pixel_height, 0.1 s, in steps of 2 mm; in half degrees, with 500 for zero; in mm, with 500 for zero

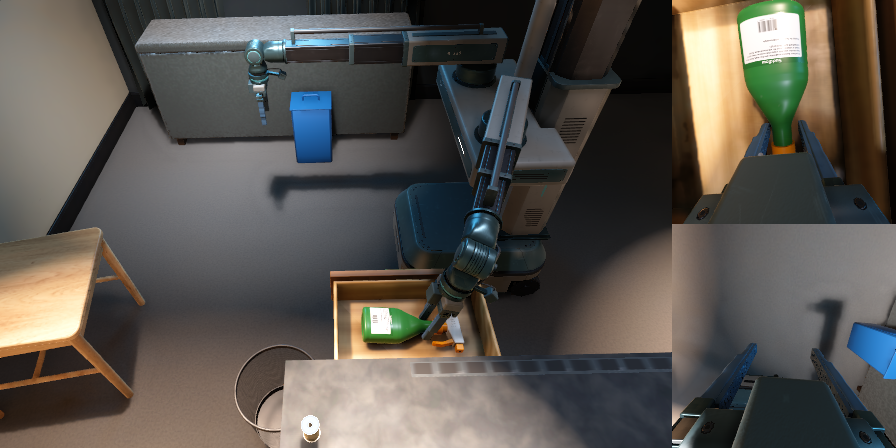R -282 909 1394, 0 100 0, -1 0 100, 80. L 185 899 510, -28 96 -6, 0 6 100, 41. Camera 1551, -2 73 68, 100 2 0

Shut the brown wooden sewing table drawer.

R264114321500500500500 L428321331487501512500
